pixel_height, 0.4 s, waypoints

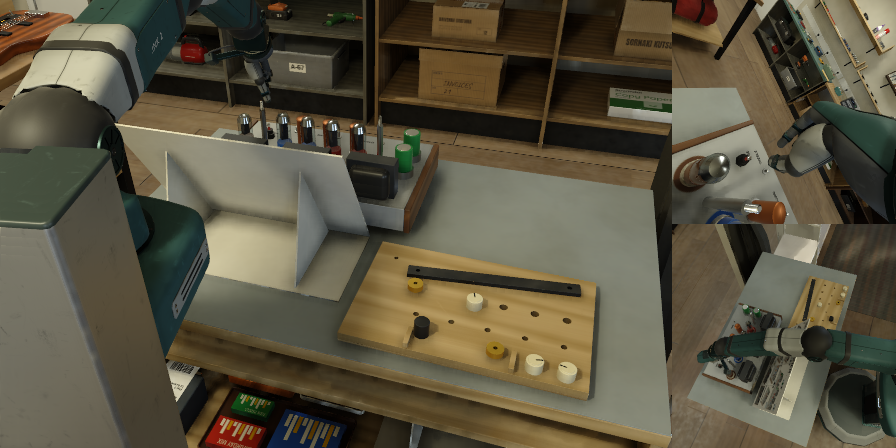R -168 595 1311, 18 98 5, -8 -4 100, 7, tips 15 31 125, 15 62 126, 6 44 74. Base. Camera 767, -2 59 81, 100 3 0

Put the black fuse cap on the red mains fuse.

R264079201499500500501t500500500i499501500m500500499 B500500500
